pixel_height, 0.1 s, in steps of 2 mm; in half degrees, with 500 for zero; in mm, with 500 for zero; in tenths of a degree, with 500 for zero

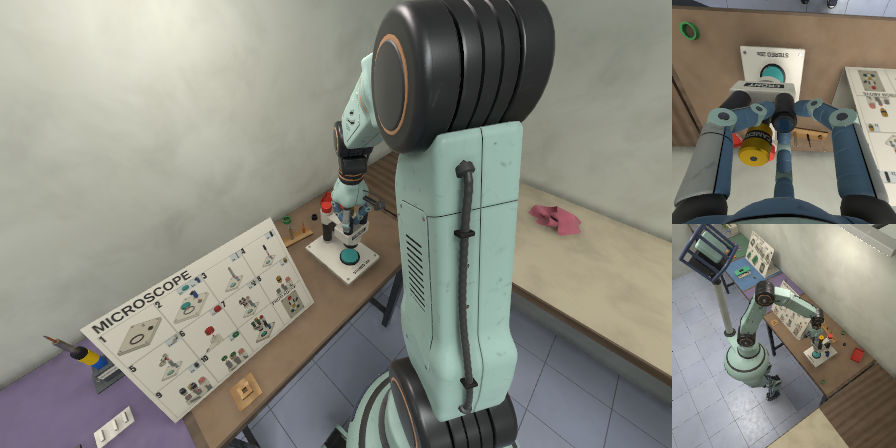R 36 514 509, 0 100 1, -95 0 -30, 26, tips 0 -20 146, 18 10 146, -18 10 146. Base. Camera 1543, 0 72 70, 100 0 0

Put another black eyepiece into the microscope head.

R348220517500499500508t500495500i505503500m496503500
